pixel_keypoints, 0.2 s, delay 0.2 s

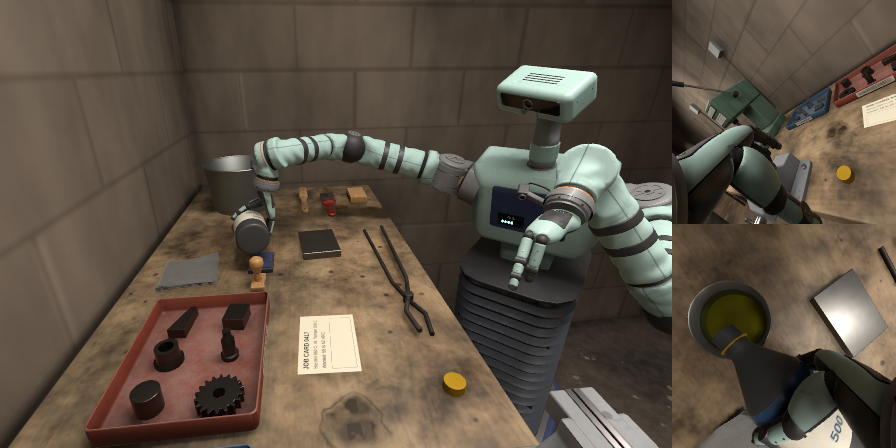R -233 9 939, -74 67 2, 61 67 43, 70, tips 12 -1 104, 19 84 105, 3 80 106. L 270 81 521, -26 95 19, 63 2 78, 61, tips 13 11 103, 13 -89 104, 6 -36 62. Camera 455, -1 -92 -40

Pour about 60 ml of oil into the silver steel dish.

R444452482400483493420509496t505553488i498465501m500477496 L715464500691578503677586496t500500500i500500500m500500500
